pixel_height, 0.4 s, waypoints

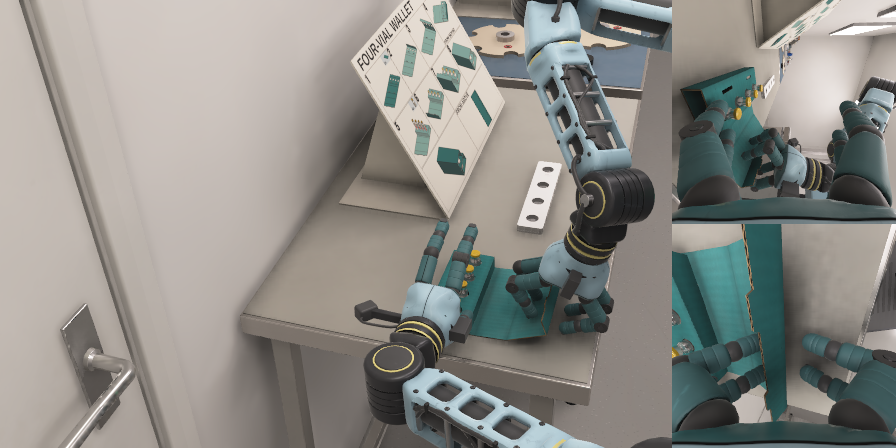R 225 762 828, -27 95 12, 88 30 -38, 32, tips 19 -24 109, 19 24 109, -19 24 110, -19 -24 109. L 99 669 822, 39 8 92, 4 -100 7, 112, tips 19 66 131, 19 -66 131, -19 -66 131, -19 66 131. Base. Camera 765, -5 57 82, 100 8 0

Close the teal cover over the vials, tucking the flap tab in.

R541318001499499497499i500501500m500500500r500500500 L453279086499500500500t500500500i500476486m500475484r500500500
